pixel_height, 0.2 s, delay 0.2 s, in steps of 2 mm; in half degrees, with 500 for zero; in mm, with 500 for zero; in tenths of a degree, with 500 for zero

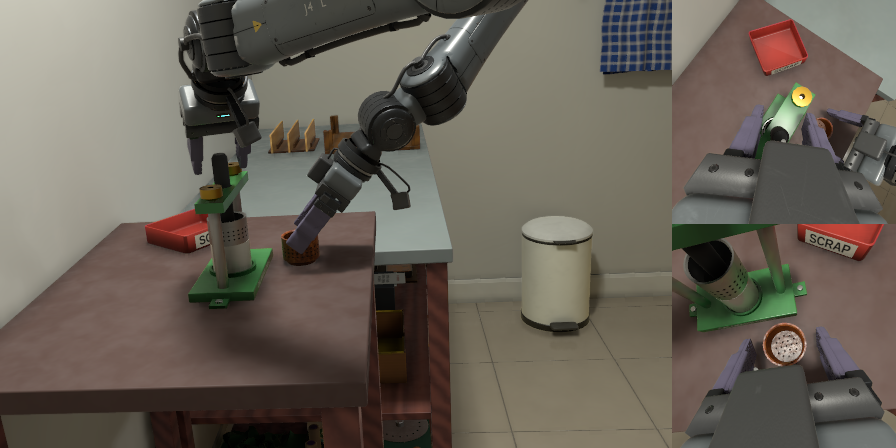R -75 335 1012, -64 76 5, 7 0 100, 81. L -178 207 977, -19 81 56, 95 0 32, 53. Base. Camera 1231, -2 31 95, 100 7 0

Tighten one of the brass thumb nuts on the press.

R299239442500500500500 L221154513487500496500 B500500500
